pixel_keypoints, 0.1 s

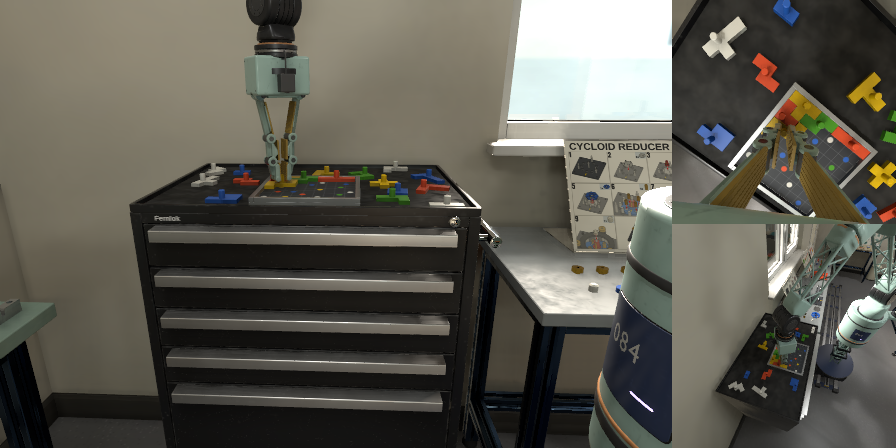R -124 -122 972, 0 95 31, 88 -15 45, 11. Base. Camera 232, 0 -95 -31

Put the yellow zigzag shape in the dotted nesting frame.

R442338501440420504448419499 B500500500
